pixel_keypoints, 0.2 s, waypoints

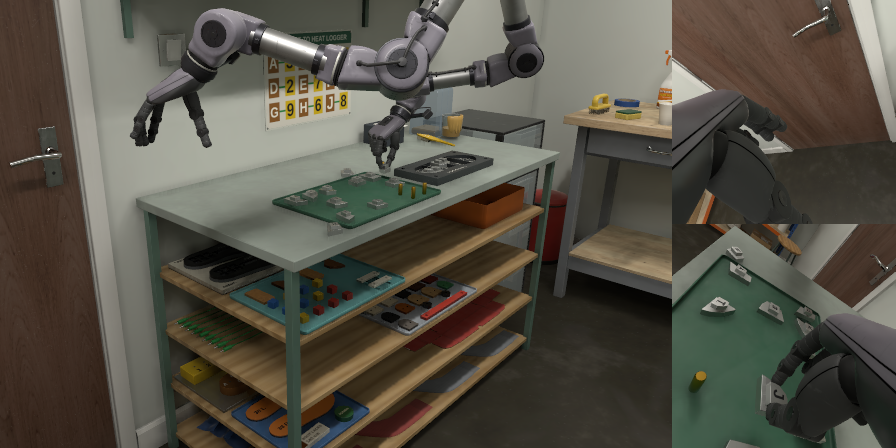R 140 -177 1781, -5 95 31, -82 14 -56, 7, tips 14 32 124, 22 64 126, 5 44 63, -12 43 56, -28 40 51. L -298 -158 1144, -1 94 35, 98 8 -19, 96, tips 15 12 123, 26 -105 124, 5 -106 125, -16 -106 122, -40 -102 103. Base. Camera 1389, 1 -94 -35

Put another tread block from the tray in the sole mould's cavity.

R557341515556402513552402516t502509498i499490497m500500500r500500500l500500500 L336275500t500500500 B500500500
